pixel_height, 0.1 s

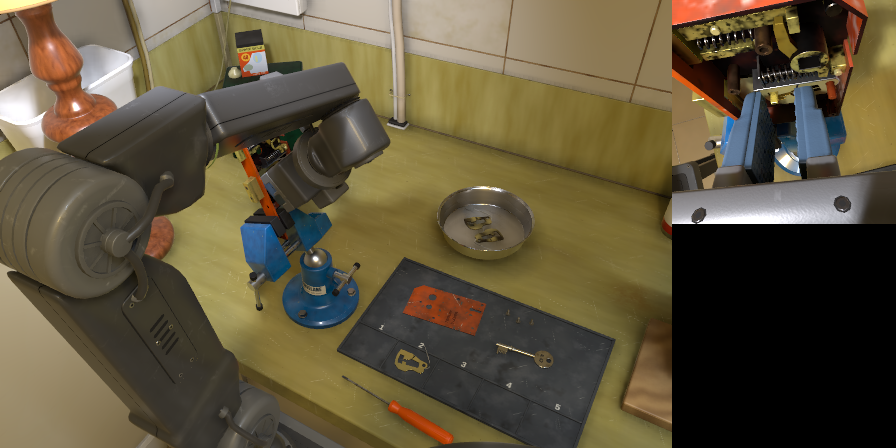R -100 482 594, -52 70 49, 64 -5 76, 17. Camera 700, -5 68 73, 100 7 0

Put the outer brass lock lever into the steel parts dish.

R287184218500500500483
